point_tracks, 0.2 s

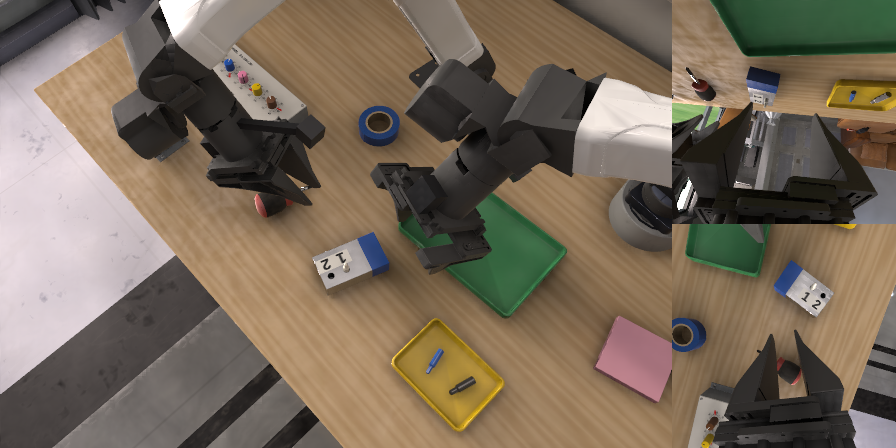R -35 -43 707, 47 59 65, -36 81 -47, 26. L 104 21 678, -50 58 64, 43 81 -40, 75. Camera 706, -6 -44 -90
0: (254.0, 122.3, 0.629)
1: (314.5, 175.5, 0.718)
2: (300.6, 203.8, 0.696)
10: (487.3, 178.3, 0.601)
11: (439.9, 273.5, 0.659)
12: (401.9, 209.1, 0.697)

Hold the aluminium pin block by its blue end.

0: (250.7, 135.6, 0.628)
1: (315.2, 191.3, 0.710)
2: (296.9, 219.1, 0.690)
10: (478.8, 173.4, 0.618)
11: (427.4, 266.9, 0.670)
12: (391.6, 203.4, 0.708)
